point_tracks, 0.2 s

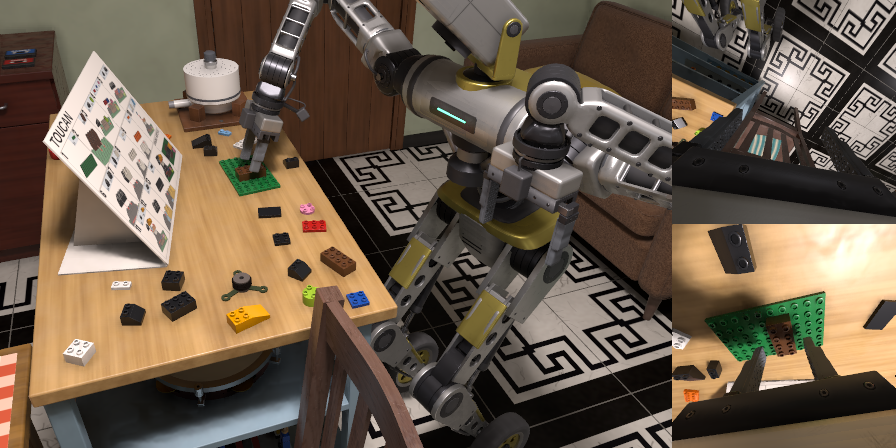R -192 -143 1315, -32 85 42, 44 52 -73, 53. L 258 14 830, -2 82 57, 58 48 -66, 110. Base. Camera 1509, 2 -82 -57
0: (264.0, 109.3, 1.265)
1: (244.0, 152.1, 1.341)
2: (254.8, 166.6, 1.288)
10: (536.1, 158.1, 0.761)
11: (555.6, 256.7, 0.787)
12: (483.3, 211.6, 0.872)
base: (0.000, 0.000, 0.000)

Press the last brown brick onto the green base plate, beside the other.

0: (262.1, 97.7, 1.257)
1: (237.0, 140.9, 1.334)
2: (260.8, 159.1, 1.267)
10: (536.1, 158.2, 0.761)
11: (555.6, 256.8, 0.787)
12: (483.3, 211.6, 0.873)
